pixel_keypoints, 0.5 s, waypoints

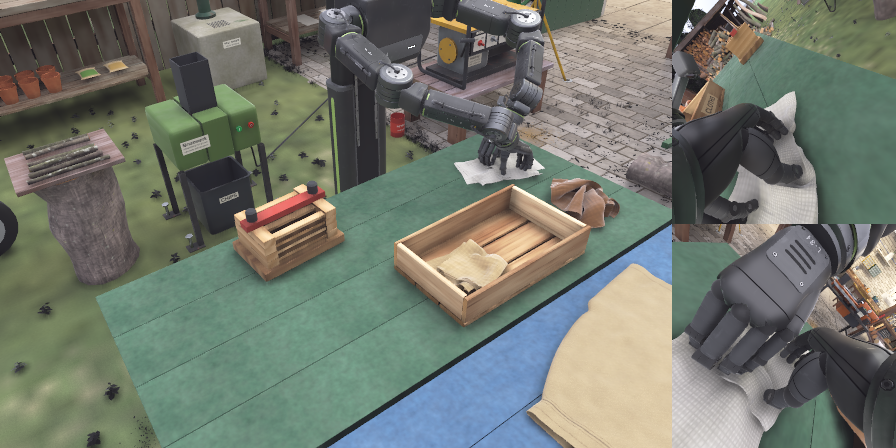R 502 -159 1558, 6 80 60, 84 -37 41, 49, tips 13 10 104, 18 72 105, 4 71 105, -11 70 102, -23 72 92. L 459 -198 1616, 6 80 60, 84 -37 40, 47, tips 12 -11 104, 18 -69 105, 3 -71 105, -11 -70 102, -23 -71 92. Base. Camera 858, -6 -80 -60

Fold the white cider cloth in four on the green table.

R679362501671420507675416494t504549479i499471495m500485497r500497500l500497500 L657346501660397500646406502t502481498i500509500m500505500r500503500l500503500 B500500500
